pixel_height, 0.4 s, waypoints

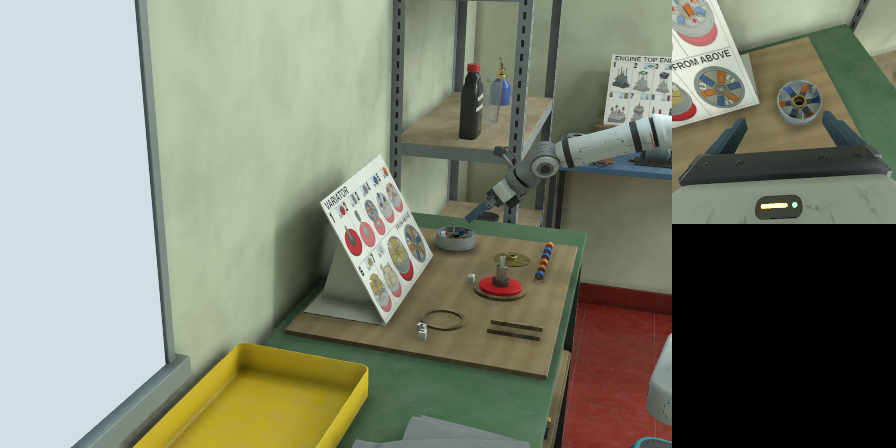R 369 661 1931, -59 71 38, 54 0 84, 110. Base. Camera 799, 0 34 94, 100 0 0

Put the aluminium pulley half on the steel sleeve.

R462218095501509501500 B500500500
